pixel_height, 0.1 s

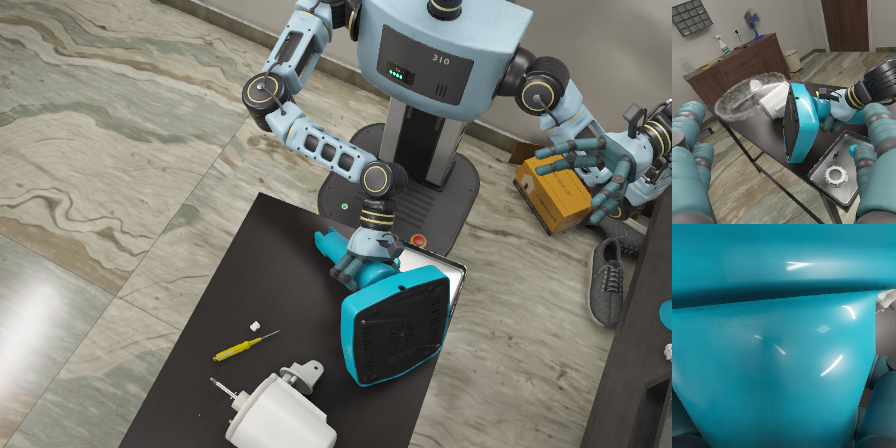R 102 1074 417, -14 58 -80, -90 -41 -14, 19, tips 19 -20 112, 19 15 112, -19 9 107, -19 -9 106. L 406 822 518, -87 17 -45, -38 35 86, 112, tips 19 66 131, 19 -66 131, -19 -66 131, -19 66 131. Camera 1157, 4 88 47, 100 -5 0

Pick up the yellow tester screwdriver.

R361300077498499497485t500513490i500485487m500487476r500513479 L569183334
